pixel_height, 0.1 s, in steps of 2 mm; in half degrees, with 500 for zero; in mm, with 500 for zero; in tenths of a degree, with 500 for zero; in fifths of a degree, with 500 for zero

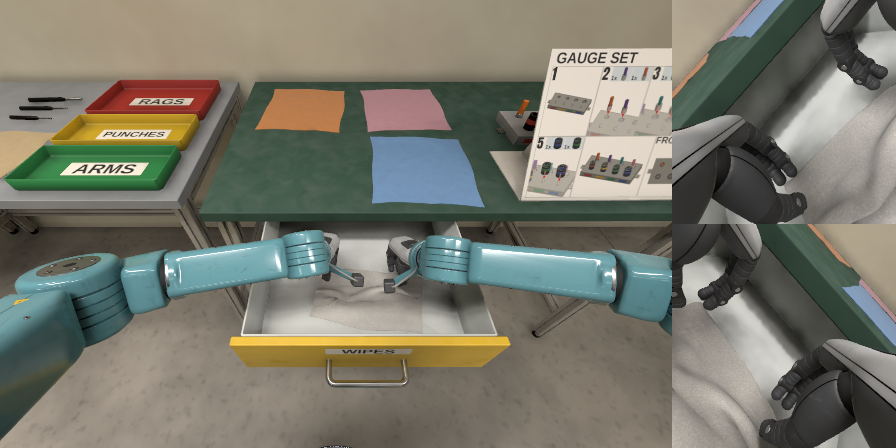R 137 562 344, 1 100 -2, -17 2 99, 23, tips 15 27 125, 21 65 126, 4 64 126. L -17 562 354, 0 100 -2, -16 -2 -99, 19, tips 15 -29 124, 21 -63 125, 4 -64 125. Base. Head 0 49. Camera 1310, 0 75 66, 100 0 0

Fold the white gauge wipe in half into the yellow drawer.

R396271375499496500492t500504500i500496500m500498500 L330265375499505500495t500497501i500502500m500503500
